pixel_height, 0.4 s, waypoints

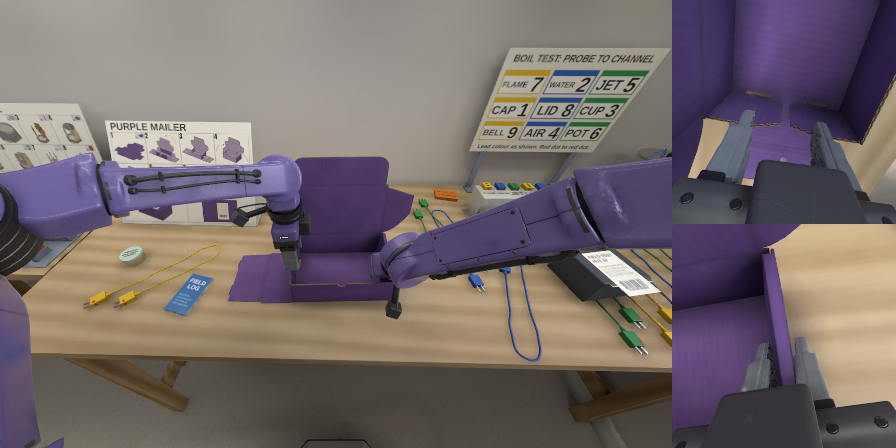R 123 489 372, 2 83 56, 100 -4 2, 22. L -99 441 373, 1 100 1, 2 1 -100, 56. Base. Head 0 43. Camera 523, 0 68 73, 100 0 0

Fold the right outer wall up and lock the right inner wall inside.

R386268025499501499490 L293255072498500500501 B500500500
